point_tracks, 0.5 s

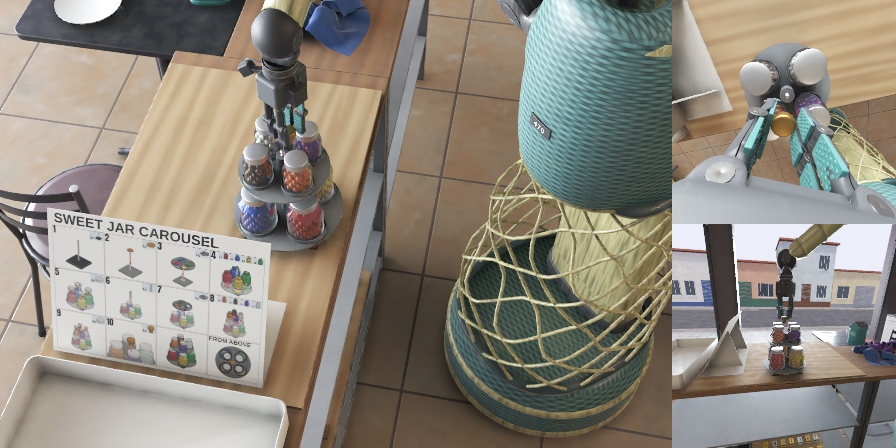R -94 -184 1747, 2 60 80, 67 -60 43, 29. Base. Camera 2388, -3 -60 -80
0: (280.7, 79.8, 1.651)
1: (276.0, 133.1, 1.736)
2: (294.2, 118.6, 1.758)
base: (0.000, 0.000, 0.000)

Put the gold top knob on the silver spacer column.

0: (275.0, 78.8, 1.666)
1: (273.3, 129.6, 1.754)
2: (286.1, 119.5, 1.769)
